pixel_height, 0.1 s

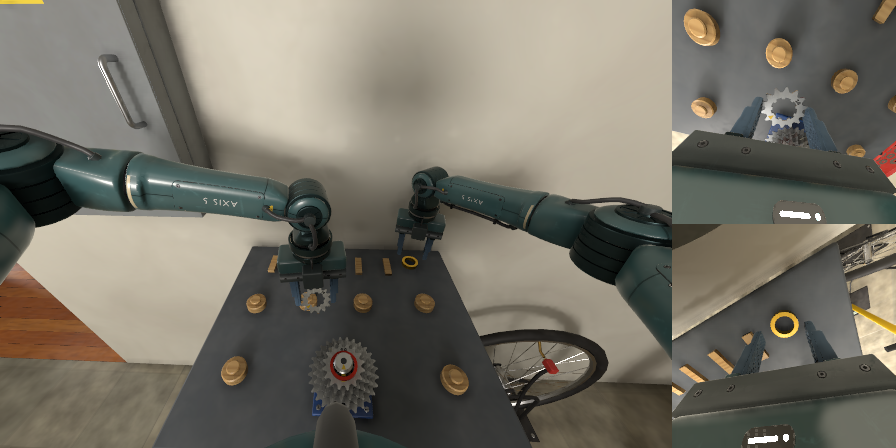R 209 434 477, 0 100 1, 96 0 -29, 56. L -40 380 289, 1 100 0, 99 -1 10, 57. Base. Head 0 35. Camera 480, 0 58 81, 100 0 0

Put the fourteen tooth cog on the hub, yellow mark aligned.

R411251046 L321306108499481500486 B500500500 E500500
